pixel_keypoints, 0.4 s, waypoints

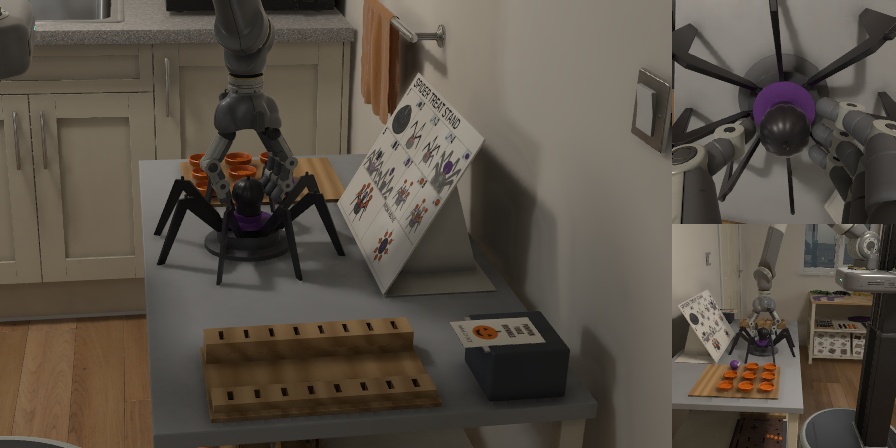R -154 -63 1962, -1 93 37, 90 -15 41, 63, tips 0 -44 176, 30 42 178, 0 42 178, -30 42 178. Base. Camera 781, 3 -93 -37

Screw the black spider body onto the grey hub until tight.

R411347499406456490417434509t500499500i500500500m500500500r500499499 B500500499
